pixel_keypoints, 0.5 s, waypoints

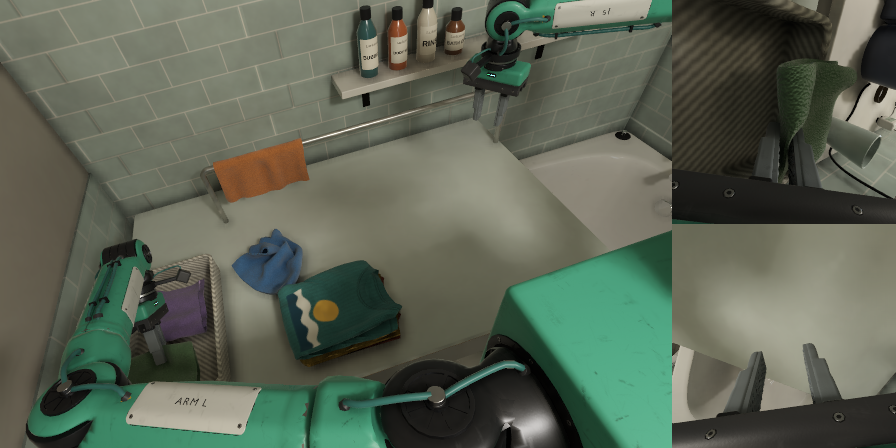R 327 -232 831, 13 65 75, -78 -40 49, 36. L -357 270 789, 29 95 10, 12 7 -99, 9. Base. Camera 820, -13 -66 -74

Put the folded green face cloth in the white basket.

R660258500 L310596545328677547331672538 B500500500
